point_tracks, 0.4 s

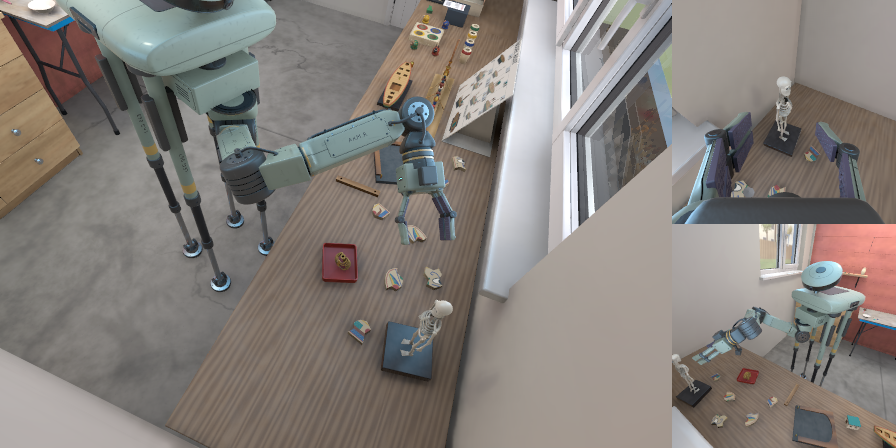R 185 24 742, 10 99 -3, -98 9 -19, 80. Base. Camera 1682, 10 -58 -81
0: (419.0, 176.9, 0.746)
1: (447.6, 232.6, 0.752)
2: (402.1, 237.3, 0.733)
base: (0.000, 0.000, 0.000)

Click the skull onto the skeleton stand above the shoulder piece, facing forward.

done
